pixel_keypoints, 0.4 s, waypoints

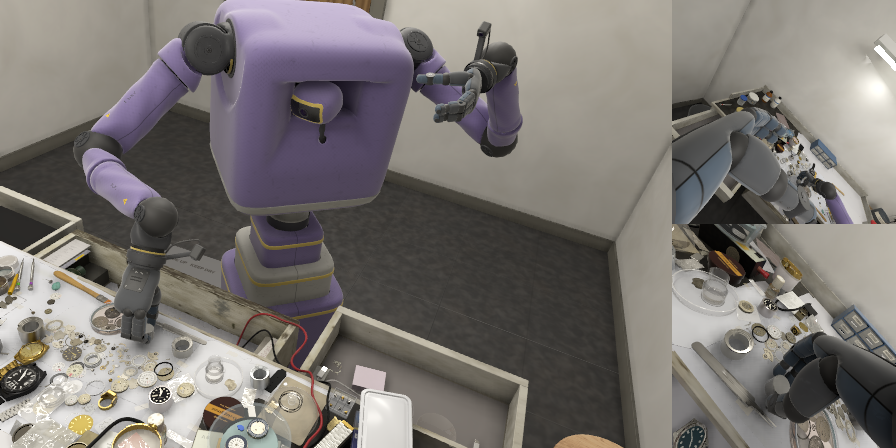R -339 187 897, -14 81 57, -19 54 -82, 21, tips 17 19 106, 26 55 107, 7 55 107. L 174 -234 918, -98 17 -13, -22 -77 61, 83, tips 17 11 104, 26 -92 107, 7 -92 107. Camera 720, 14 -82 -56

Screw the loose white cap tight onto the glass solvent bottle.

R303580500312649491306662508t503527491i500484492m500491496 L656294500585282500604334500
